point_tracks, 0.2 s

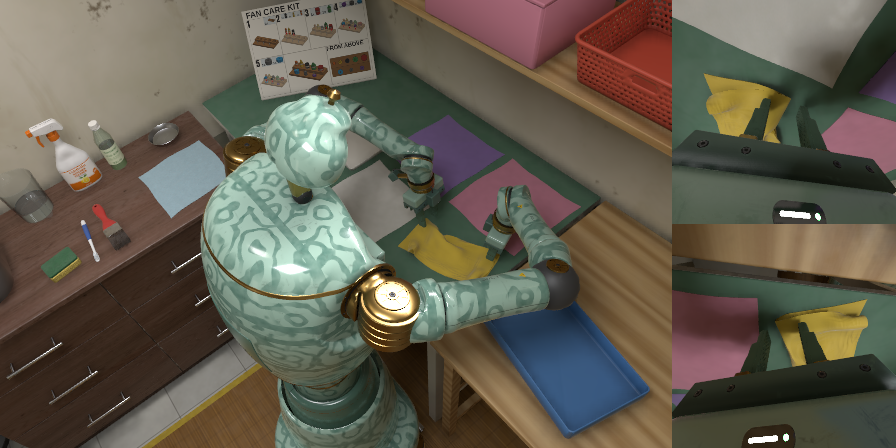R 411 65 1407, 3 55 84, -55 71 -44, 40. L 255 -18 1499, 25 68 69, 72 -60 33, 38. Base. Camera 1237, -14 -60 -79
0: (504.6, 223.0, 1.307)
1: (498.7, 239.9, 1.420)
2: (488.8, 256.7, 1.394)
10: (421.4, 184.9, 1.416)
11: (434.2, 210.1, 1.509)
12: (420.3, 222.7, 1.490)
base: (0.000, 0.000, 0.000)

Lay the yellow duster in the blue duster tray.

0: (503.8, 226.1, 1.317)
1: (498.0, 242.7, 1.431)
2: (488.2, 259.4, 1.404)
10: (421.3, 188.7, 1.427)
11: (434.1, 213.6, 1.520)
12: (420.2, 226.1, 1.501)
